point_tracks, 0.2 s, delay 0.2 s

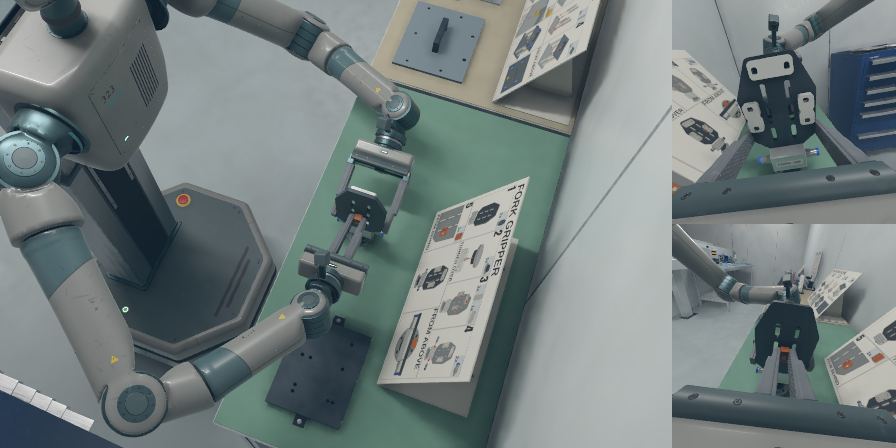R 42 -1 1426, 34 -64 69, 93 32 -16, 15. L 53 -10 1472, -35 93 -15, -93 -32 18, 106. Base. Camera 1415, -1 -43 -90
0: (335.7, 261.6, 1.344)
1: (347.4, 219.6, 1.429)
2: (363.0, 225.0, 1.424)
10: (378.6, 167.3, 1.490)
11: (332.6, 209.0, 1.484)
12: (387.2, 227.7, 1.461)
base: (0.000, 0.000, 0.000)

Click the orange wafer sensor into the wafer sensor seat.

0: (338.7, 254.9, 1.351)
1: (353.4, 214.5, 1.434)
2: (362.4, 217.6, 1.431)
10: (377.4, 170.4, 1.488)
11: (333.6, 213.0, 1.481)
12: (383.7, 230.2, 1.461)
